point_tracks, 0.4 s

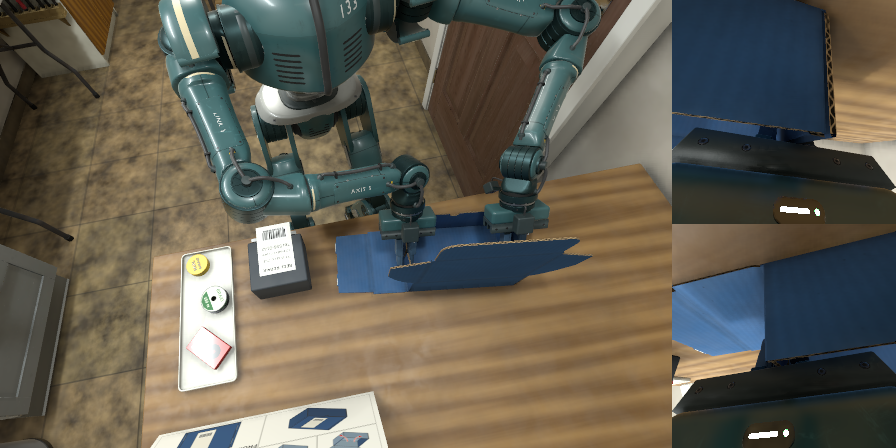R 155 77 760, 8 83 55, 100 -9 -1, 14. L 380 70 734, 12 89 43, 99 -11 -7, 16. Base. Camera 1544, -6 -44 -90
0: (406.0, 212.1, 0.694)
1: (396.4, 257.9, 0.760)
2: (411.4, 256.6, 0.760)
10: (515.5, 204.5, 0.682)
11: (518.2, 254.4, 0.732)
12: (501.3, 256.0, 0.735)
base: (0.000, 0.000, 0.000)

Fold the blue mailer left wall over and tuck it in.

0: (408.7, 191.1, 0.644)
1: (394.2, 242.1, 0.712)
2: (418.9, 239.7, 0.712)
10: (517.6, 203.4, 0.682)
11: (515.7, 254.6, 0.730)
12: (506.3, 255.4, 0.731)
base: (0.000, 0.000, 0.001)
